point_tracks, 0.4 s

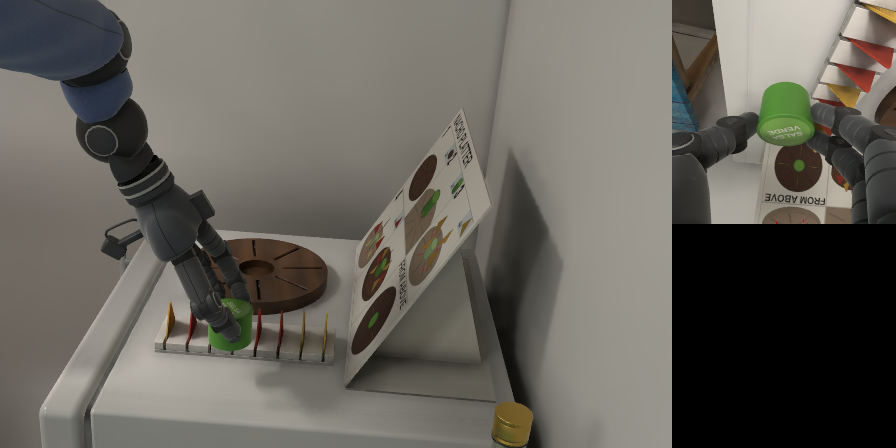R -132 107 1026, 43 81 40, -11 -40 91, 47, tips 0 -35 176, 15 35 178, -15 34 178. Camera 607, 6 -92 -39
0: (177.5, 231.7, 0.978)
1: (227.0, 324.0, 0.996)
2: (227.5, 297.1, 1.057)
3: (0.000, -0.035, 0.176)
4: (0.015, 0.035, 0.178)
5: (-0.015, 0.034, 0.178)

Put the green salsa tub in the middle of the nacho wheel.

0: (193.1, 184.3, 1.037)
1: (242.6, 265.2, 1.074)
2: (234.1, 248.3, 1.119)
3: (0.000, -0.026, 0.174)
4: (0.015, 0.028, 0.176)
5: (-0.015, 0.026, 0.176)
